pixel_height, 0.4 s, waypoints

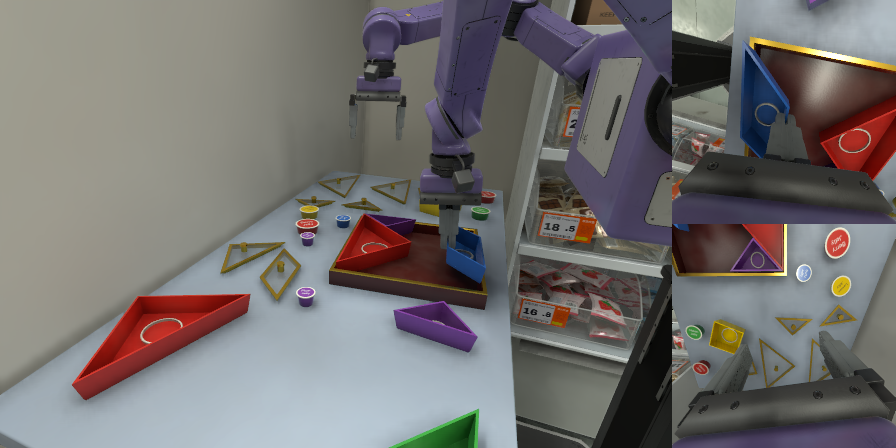R 94 155 880, 0 100 0, -100 0 10, 94. L 200 286 589, 8 100 -3, -96 9 27, 2. Base. Camera 355, 1 40 92, 100 -1 0

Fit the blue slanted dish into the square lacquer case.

R375132199 L445253041500500500498 B500500500
